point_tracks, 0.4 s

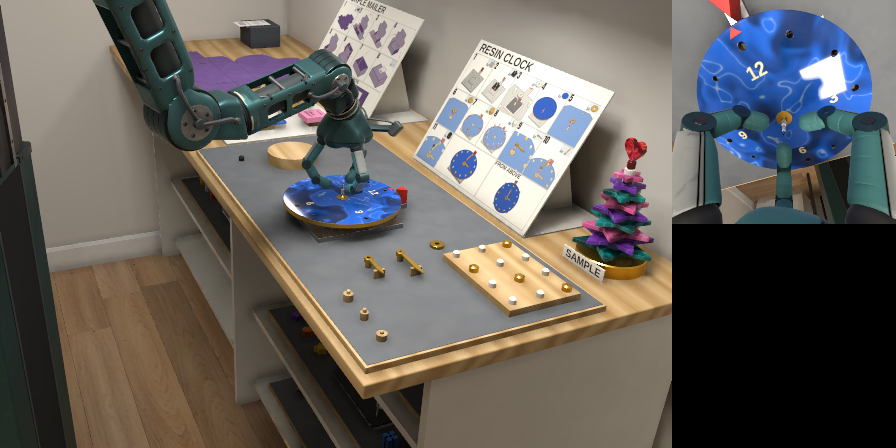R 11 -66 1381, -4 89 46, -50 38 -78, 38, tips 0 -27 137, 24 14 136, -24 14 137. Base. Camera 1467, 4 -89 -45
0: (343.9, 125.7, 1.326)
1: (348.7, 181.9, 1.403)
2: (333.3, 192.6, 1.358)
3: (0.000, -0.027, 0.137)
4: (0.024, 0.014, 0.136)
5: (-0.024, 0.014, 0.137)
base: (0.000, 0.000, 0.000)

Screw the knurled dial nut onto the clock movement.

0: (335.1, 109.8, 1.317)
1: (334.2, 166.3, 1.398)
2: (330.9, 178.6, 1.347)
3: (0.000, -0.028, 0.137)
4: (0.024, 0.013, 0.136)
